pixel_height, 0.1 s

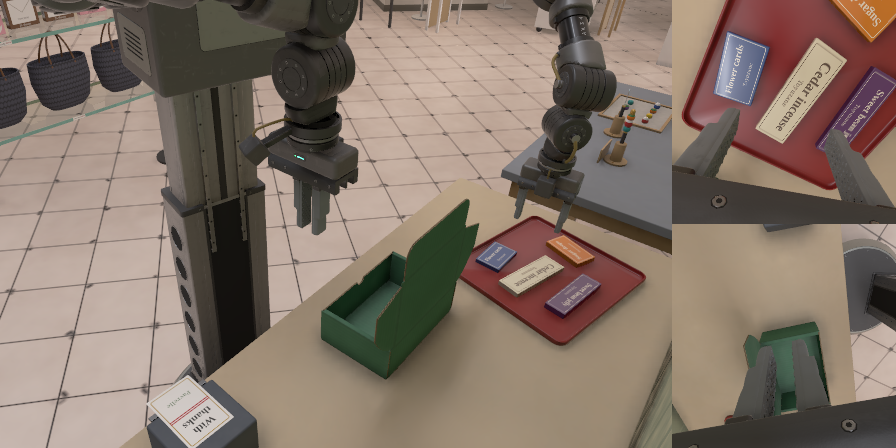R -18 432 616, 0 100 0, -79 0 62, 16. L 444 645 951, 0 100 0, 83 0 -56, 74. Base. Camera 792, 2 58 82, 100 -4 0

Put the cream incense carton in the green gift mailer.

R310220360 L541230126499526500500 B500500500
